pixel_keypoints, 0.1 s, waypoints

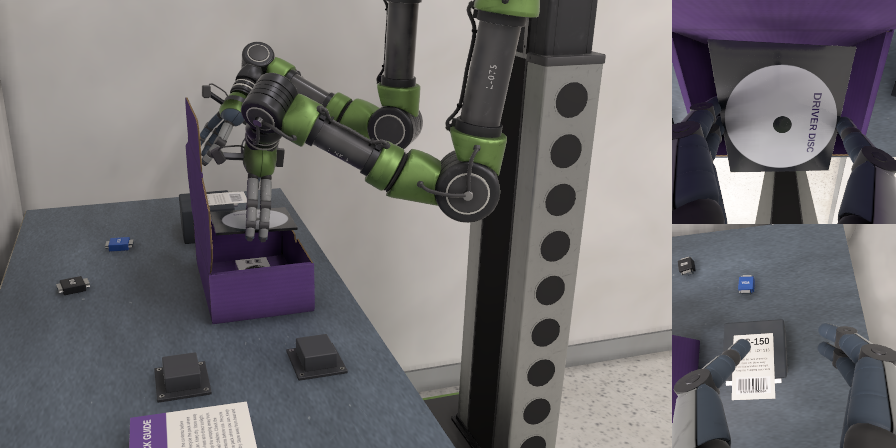R -288 -157 1615, -59 80 13, -27 -35 90, 75, tips 0 -47 146, 12 45 147, -12 45 147. L -148 -10 1322, -13 94 33, -18 -35 92, 121, tips 0 68 145, 12 -71 146, -12 -70 147. Base. Camera 594, 0 -93 -36

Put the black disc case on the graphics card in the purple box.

R400326500371402498367384501t500500500i500500500m500500500 L422393507413471502418506513t500488503i500510503m500509503 B499500500
